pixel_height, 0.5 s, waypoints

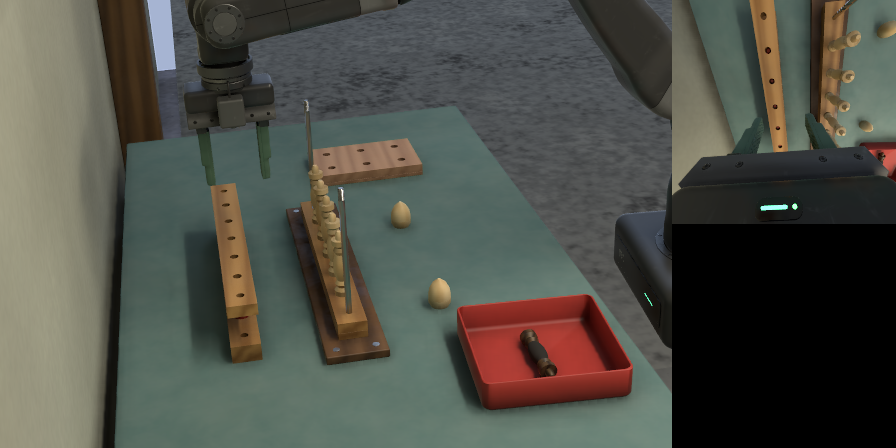R -164 563 1309, 1 100 0, 99 -1 16, 60. Base. Camera 736, -3 44 90, 100 6 0

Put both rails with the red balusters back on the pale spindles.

R223169172500500501500 B500500500
